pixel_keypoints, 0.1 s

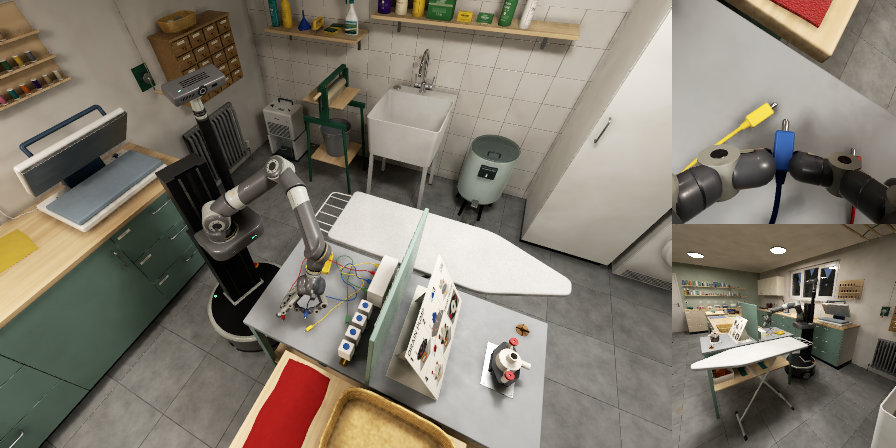R -121 354 1260, -19 91 36, -98 -15 -14, 8, tips 0 -18 157, 30 104 173, 0 13 160, -30 94 176. Base. Camera 2134, -4 -66 -75

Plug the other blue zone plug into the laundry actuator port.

R474599488475638485471639484t500513493i500504497m500477485r500500500 B500500500
